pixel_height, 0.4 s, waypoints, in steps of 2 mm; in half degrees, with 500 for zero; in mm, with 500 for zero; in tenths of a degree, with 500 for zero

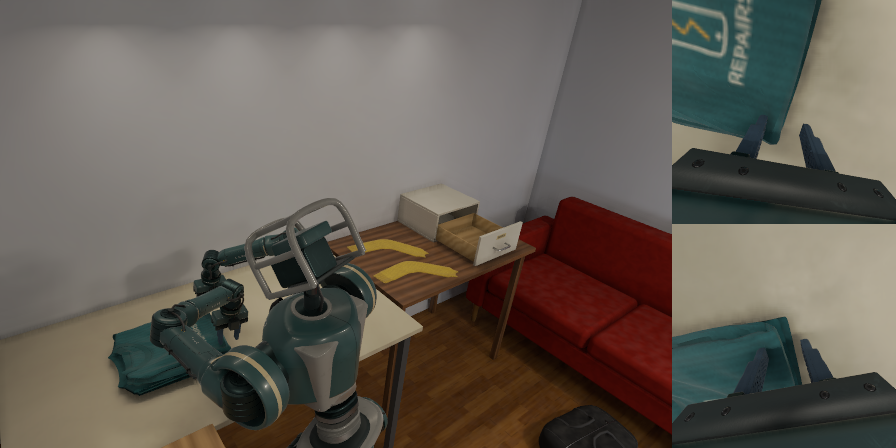R -420 1083 1375, -13 99 4, 84 9 54, 46. L -315 1084 1209, -12 99 5, 83 8 55, 46. Base. Camera 1944, 2 46 89, 100 -5 0

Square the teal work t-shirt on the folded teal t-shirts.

R206297452503501502540 L225328451503500502540 B500500500
